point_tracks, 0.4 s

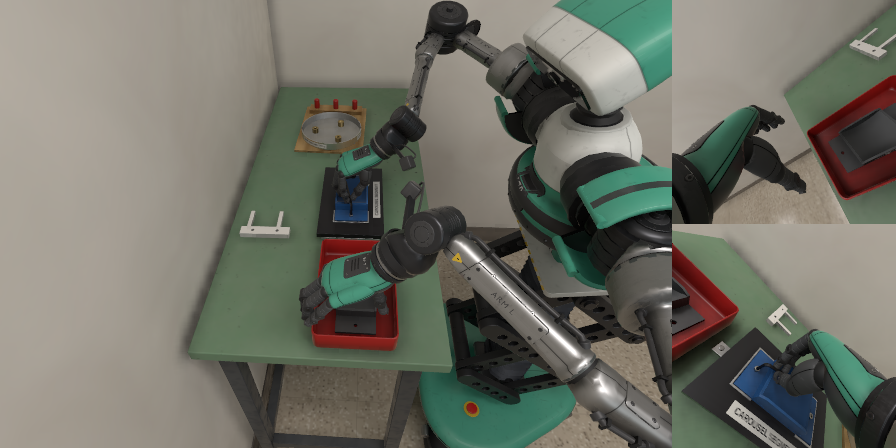R 33 -69 952, -10 68 73, -99 1 -15, 0, tips 17 38 124, 24 53 126, 7 54 125, -10 43 56, -22 42 51. L 17 129 616, 1 71 70, 100 5 -7, 96, tips 15 10 124, 21 -102 125, 4 -104 125, -12 -104 121, -28 -102 104. Base. Camera 695, -2 -71 -71
0: (355.2, 154.9, 0.864)
1: (352.4, 194.6, 0.953)
2: (344.3, 194.6, 0.950)
3: (0.017, 0.038, 0.124)
4: (0.024, 0.053, 0.126)
5: (0.007, 0.054, 0.125)
6: (-0.010, 0.043, 0.056)
7: (-0.022, 0.042, 0.051)
10: (346.6, 255.2, 0.531)
11: (383.2, 307.4, 0.612)
12: (309.5, 302.9, 0.619)
13: (0.015, 0.010, 0.124)
14: (0.021, -0.102, 0.125)
15: (0.004, -0.104, 0.125)
16: (-0.012, -0.104, 0.121)
17: (-0.028, -0.102, 0.104)
base: (0.000, 0.000, 0.000)

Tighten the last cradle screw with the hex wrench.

0: (358.2, 156.4, 0.861)
1: (356.1, 195.7, 0.951)
2: (348.0, 194.0, 0.953)
3: (0.019, 0.055, 0.118)
4: (0.021, 0.044, 0.122)
5: (0.005, 0.046, 0.121)
7: (-0.022, 0.042, 0.052)
10: (346.6, 255.3, 0.531)
11: (383.2, 307.4, 0.612)
12: (309.5, 302.9, 0.620)
13: (0.015, 0.011, 0.124)
14: (0.021, -0.103, 0.126)
15: (0.004, -0.103, 0.126)
17: (-0.028, -0.103, 0.103)
